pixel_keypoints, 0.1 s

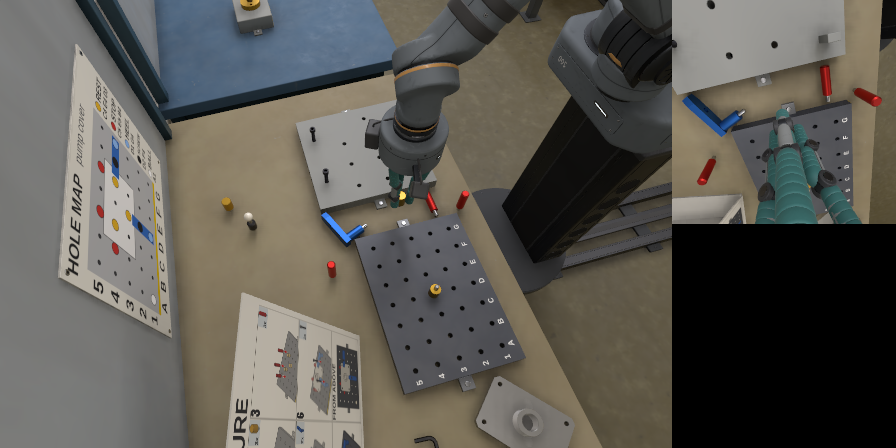R 123 -53 757, 4 46 89, 71 -64 30, 18. Base. Camera 1606, -4 -47 -88

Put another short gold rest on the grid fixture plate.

R575444467563503474570492467
